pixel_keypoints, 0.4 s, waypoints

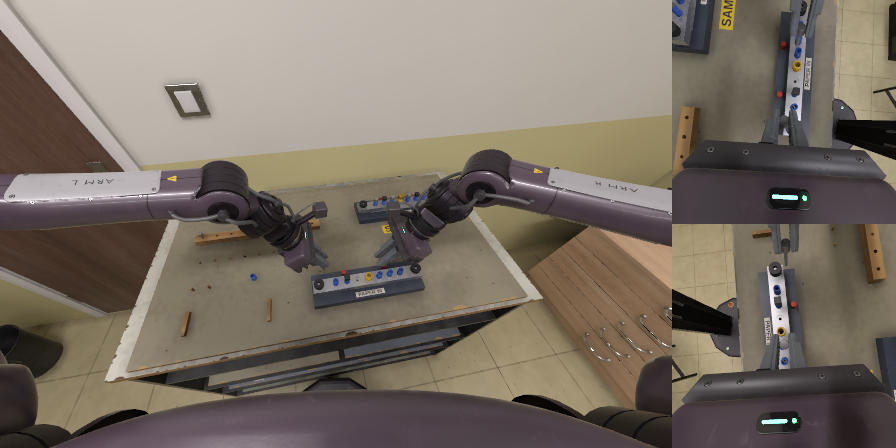R 112 84 554, -50 61 61, -15 -76 63, 12. L -31 87 545, 49 49 72, 17 75 -63, 12. Base. Head -2 50. Camera 624, 0 -64 -76

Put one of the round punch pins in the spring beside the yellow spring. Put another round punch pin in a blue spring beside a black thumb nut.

R581512513548561517545550503 L471536501500571508499560494 B500500500
